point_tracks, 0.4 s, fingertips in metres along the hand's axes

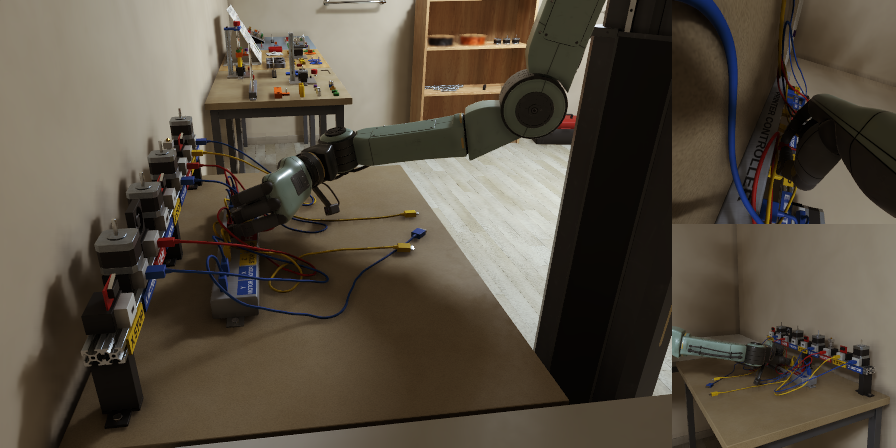R -182 5 882, -92 40 0, 12 28 -95, 0, tips 19 44 128, 25 68 132, 8 53 76, -13 51 68. Base. Camera 434, -1 -90 -43
0: (291.8, 197.3, 0.882)
1: (225.9, 224.1, 0.892)
2: (225.0, 227.6, 0.873)
3 thumb: (0.019, 0.044, 0.128)
4 index: (0.025, 0.068, 0.132)
5 middle: (0.008, 0.053, 0.076)
6 ring: (-0.013, 0.051, 0.068)
base: (0.000, 0.000, 0.000)

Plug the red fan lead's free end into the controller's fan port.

0: (292.6, 197.3, 0.880)
1: (226.7, 224.4, 0.891)
2: (225.7, 227.9, 0.871)
3 thumb: (0.022, 0.040, 0.129)
4 index: (0.024, 0.072, 0.131)
5 middle: (0.008, 0.051, 0.088)
6 ring: (-0.013, 0.049, 0.078)
